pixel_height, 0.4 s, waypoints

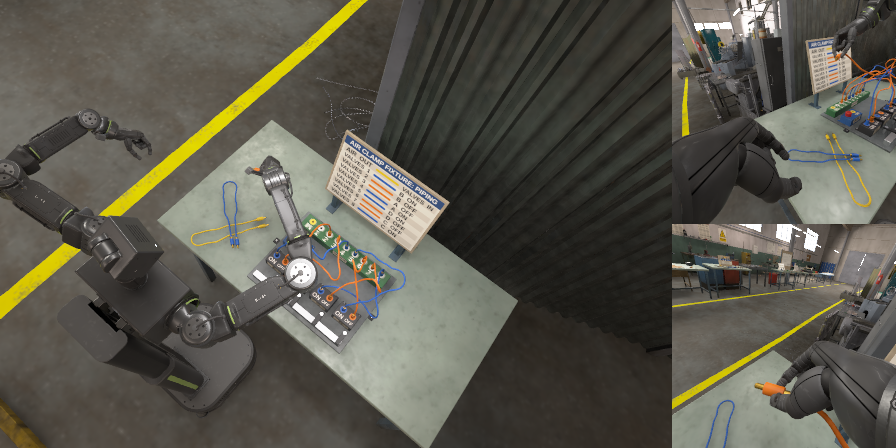R -133 1276 779, -48 86 17, 32 -1 95, 2, tips 12 30 104, 13 50 105, 6 38 53, -8 36 47, -18 35 43. L -548 1337 856, 34 82 -46, -81 0 -59, 14, tips 12 -20 104, 13 -58 105, 5 -36 62, -8 -34 55, -18 -33 50. Base. Camera 1652, 9 90 42, 100 -10 0

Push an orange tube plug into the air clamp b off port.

R270189459498456458498t504527487i505474487m500500500r500499501l500500500 L143154316500500500501t500501500i500500500m500500500r500500500l500500500 B500500500
